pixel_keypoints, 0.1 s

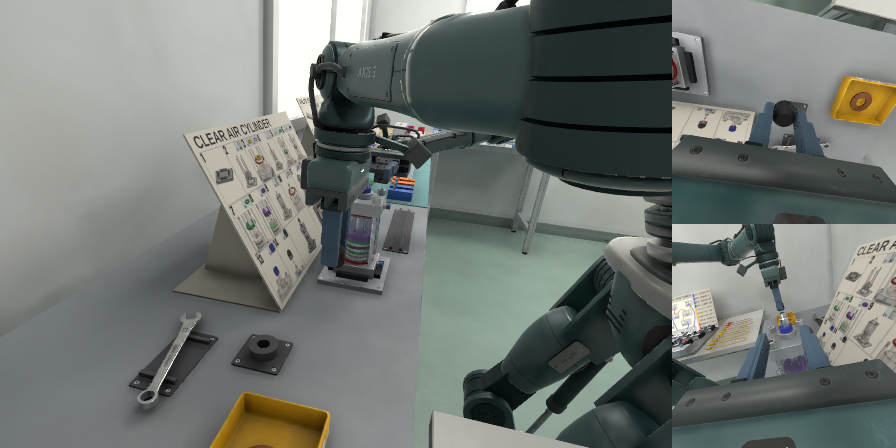R 75 -103 757, -32 33 -89, -95 -18 27, 40. L -2 33 490, -9 93 36, -28 32 -90, 27. Base. Camera 1143, 7 -93 -37

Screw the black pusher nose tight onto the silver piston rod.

R549404495552424494522418495 L515333539507478561506470512 B500500500
